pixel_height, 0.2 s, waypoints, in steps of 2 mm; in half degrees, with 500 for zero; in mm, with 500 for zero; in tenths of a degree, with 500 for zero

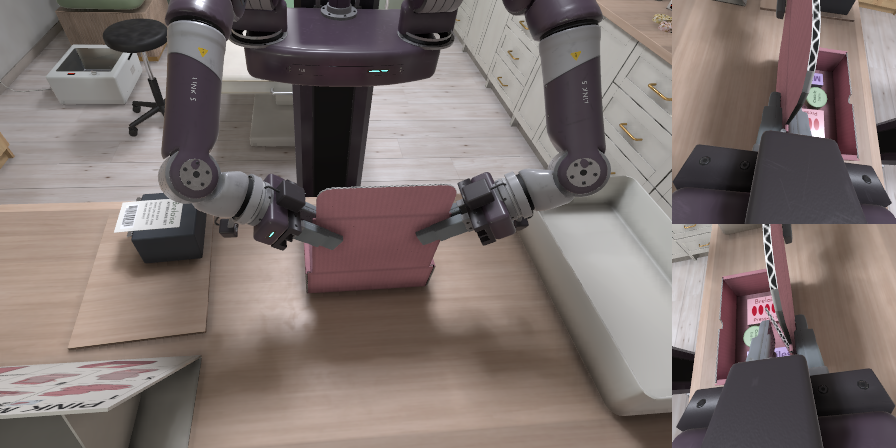R 12 454 376, 81 57 11, 12 1 -99, 25. L 163 455 384, -82 57 -3, -4 0 100, 9. Base. Camera 1446, 3 76 65, 100 -5 0

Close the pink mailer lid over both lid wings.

R330232496500500500499 L422232493500499499491 B500500500
